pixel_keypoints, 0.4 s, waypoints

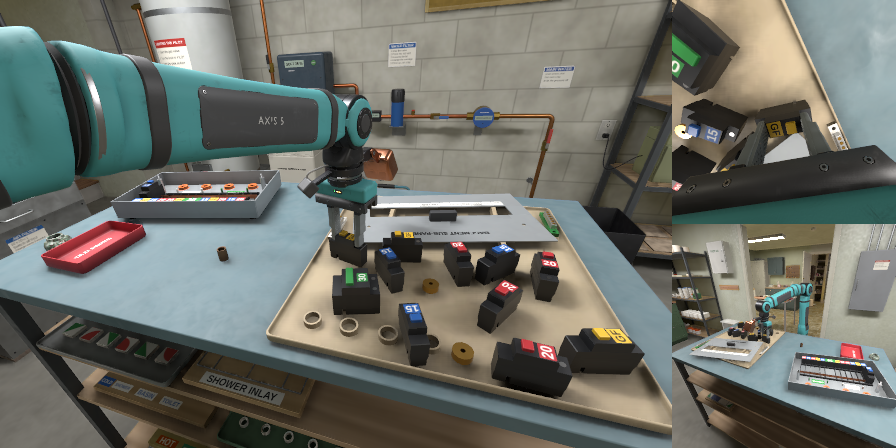R 23 24 617, 6 87 49, -82 -24 52, 44. Base. Camera 1268, -6 -87 -49

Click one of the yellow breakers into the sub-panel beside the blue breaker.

R508420484522511490500501482 B500501500
